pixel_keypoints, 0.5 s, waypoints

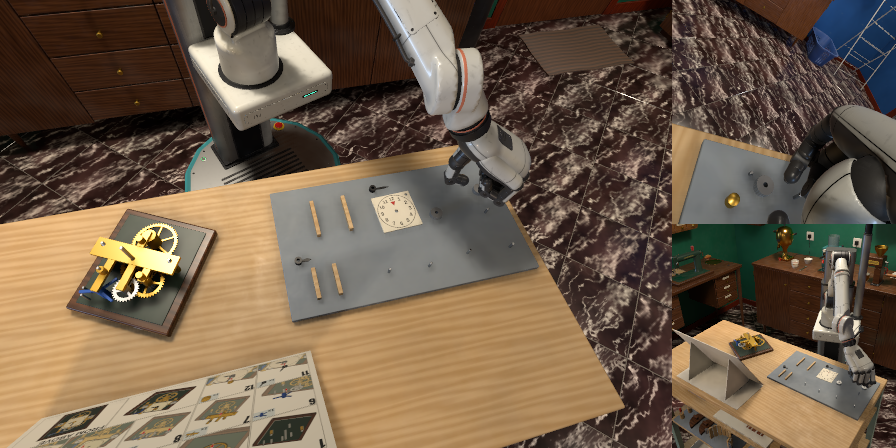R 287 -75 760, -5 49 87, 99 16 -3, 19, tips 24 38 155, 24 95 157, 9 62 105, -14 58 94, -30 55 84. Base. Camera 661, 5 -49 -87

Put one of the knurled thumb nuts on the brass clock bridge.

R672388514638443511654446513t499500500i500500500m500500500r500500500l500500500
